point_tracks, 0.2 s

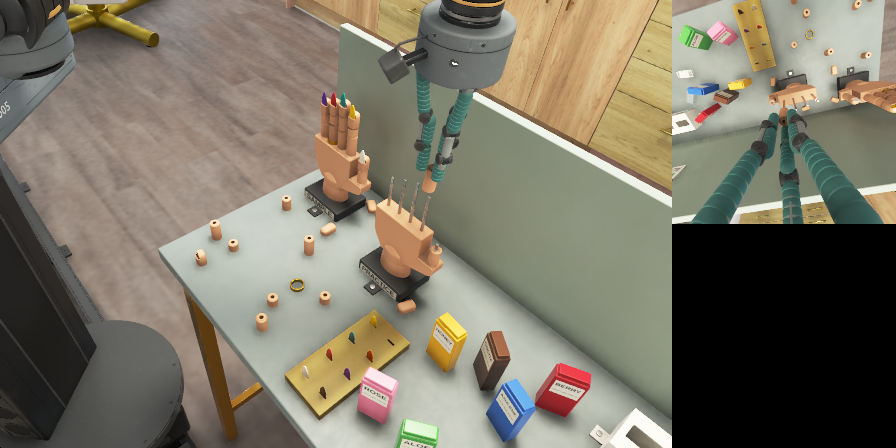R 131 -79 670, -4 70 71, -93 -28 22, 16. Base. Camera 682, 4 -70 -71
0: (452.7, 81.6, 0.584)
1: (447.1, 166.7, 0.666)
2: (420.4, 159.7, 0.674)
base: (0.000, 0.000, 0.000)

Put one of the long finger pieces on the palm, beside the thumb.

0: (454.6, 85.1, 0.591)
1: (446.9, 168.2, 0.673)
2: (424.4, 162.6, 0.679)
